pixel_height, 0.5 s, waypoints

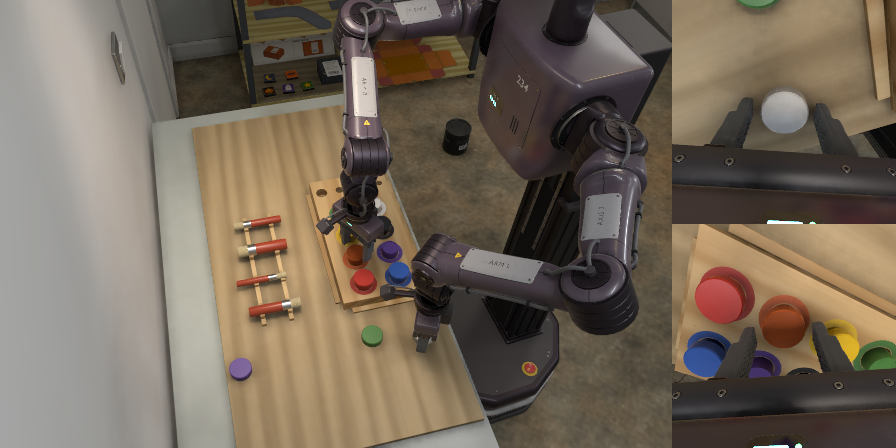R 49 1120 821, 1 100 0, -69 0 73, 56. L 190 1178 640, 1 100 0, 22 0 98, 61. Base. Camera 1204, 0 78 62, 100 0 0

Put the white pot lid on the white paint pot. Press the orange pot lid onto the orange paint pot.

R355247084500500500474 L423332026500500500457 B500500500
